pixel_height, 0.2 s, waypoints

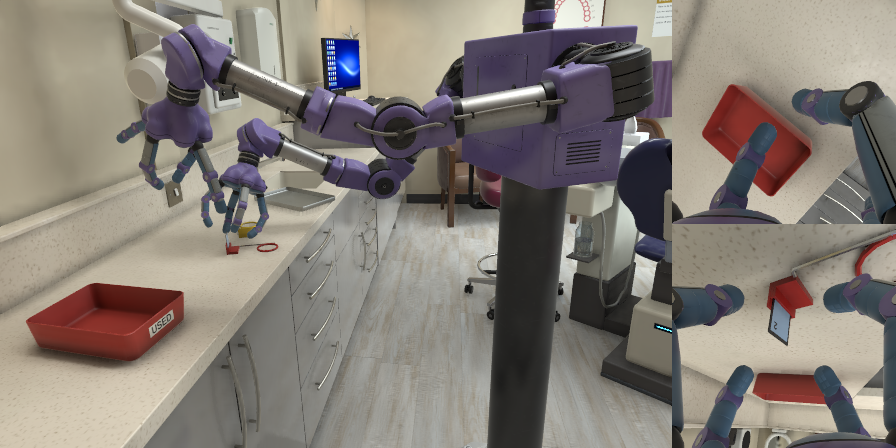R -315 401 1225, -28 85 -44, 42 -31 -86, 98, tips 0 -59 179, 58 0 179, 0 58 179, -58 0 179. L -364 200 962, -39 89 25, 50 -3 87, 28, tips 0 24 179, 146 0 157, 0 -24 179, -146 0 157. Camera 471, -2 32 95, 100 6 0

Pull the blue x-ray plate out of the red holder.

R237225072496531506501t500500500i500500500m500500500r500500500 L168178270500500500499t500500500i500500500m500500500r500500500
